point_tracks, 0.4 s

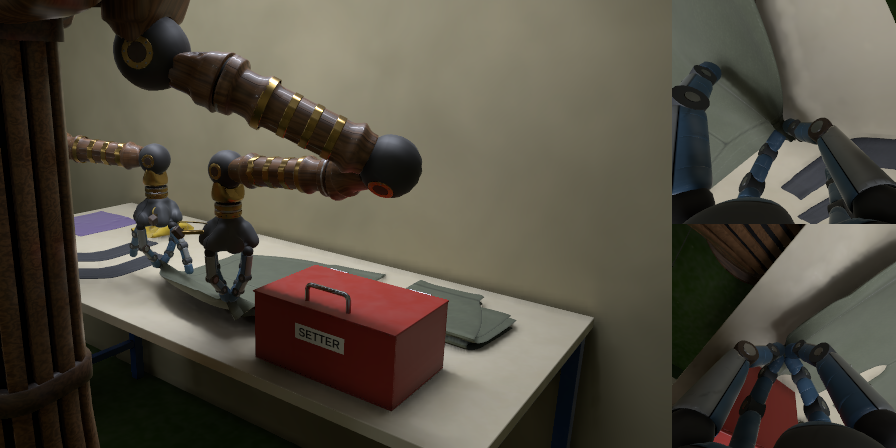R -240 155 1395, -2 97 26, 58 -20 79, 5, tips 0 -12 179, 12 3 179, 2 12 179, -10 -3 179. L -486 101 1705, -2 97 26, -57 20 -79, 2, tips 0 11 180, 115 0 177, 1 -10 177, -115 0 177. Base. Camera 626, 3 -96 -26
0: (228.0, 240.6, 1.364)
1: (225.2, 293.0, 1.385)
2: (233.0, 289.9, 1.405)
3: (0.000, -0.012, 0.179)
4: (0.012, 0.003, 0.179)
5: (0.002, 0.012, 0.179)
6: (-0.010, -0.003, 0.179)
10: (157.0, 217.4, 1.674)
11: (156.2, 260.3, 1.697)
12: (162.4, 258.4, 1.714)
13: (0.000, 0.011, 0.180)
14: (0.115, 0.000, 0.177)
15: (0.001, -0.010, 0.177)
16: (-0.115, 0.000, 0.177)
base: (0.000, 0.000, 0.000)

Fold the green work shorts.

0: (235.9, 221.2, 1.375)
1: (233.8, 273.3, 1.398)
2: (240.0, 271.0, 1.414)
3: (0.000, 0.009, 0.165)
4: (-0.020, 0.000, 0.157)
5: (0.000, -0.020, 0.157)
6: (0.022, 0.000, 0.156)
10: (161.3, 207.8, 1.680)
11: (160.5, 250.7, 1.703)
12: (166.2, 249.0, 1.719)
13: (0.000, -0.011, 0.165)
15: (0.000, 0.019, 0.157)
